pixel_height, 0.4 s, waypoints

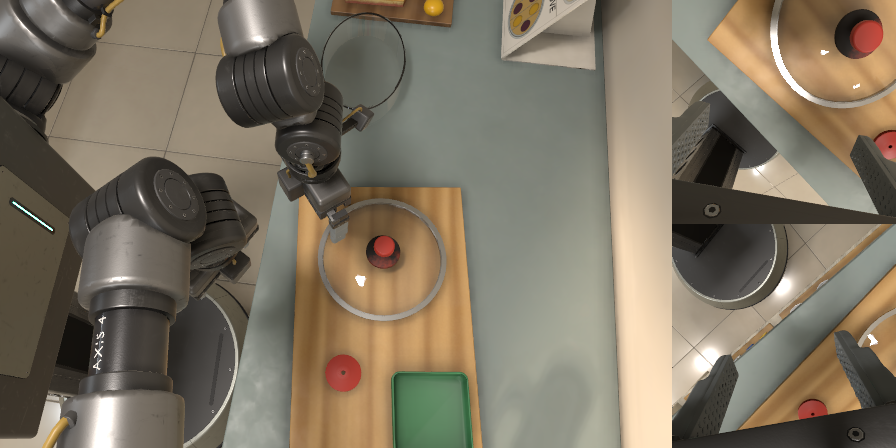R -161 674 211, -13 99 10, 60 -1 80, 76. L -36 710 317, -1 100 0, 51 0 -86, 110. Base. Camera 909, -1 93 37, 100 1 0

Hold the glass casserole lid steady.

R277267178528603514496 L352216185500509499455 B500500500
